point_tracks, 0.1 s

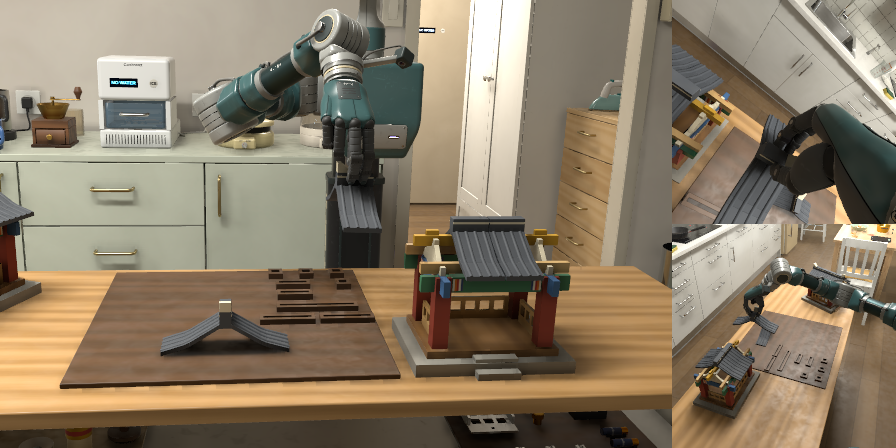R 29 -77 1120, -4 97 25, 15 26 -95, 13, tips 15 34 124, 24 62 125, 6 62 125, -10 42 56, -22 42 51. Base. Camera 480, 3 -97 -25
0: (358.3, 91.2, 1.089)
1: (352.4, 169.9, 1.135)
2: (356.3, 174.1, 1.104)
3: (0.015, 0.034, 0.124)
4: (0.024, 0.062, 0.125)
5: (0.006, 0.062, 0.125)
6: (-0.010, 0.042, 0.056)
7: (-0.022, 0.042, 0.051)
base: (0.000, 0.000, 0.000)

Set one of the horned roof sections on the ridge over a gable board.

0: (368.6, 92.8, 1.086)
1: (363.3, 172.4, 1.126)
2: (365.8, 175.0, 1.107)
3: (0.016, 0.048, 0.120)
4: (0.023, 0.056, 0.123)
5: (0.006, 0.055, 0.123)
6: (-0.011, 0.043, 0.056)
7: (-0.021, 0.041, 0.051)
base: (0.000, 0.000, -0.001)
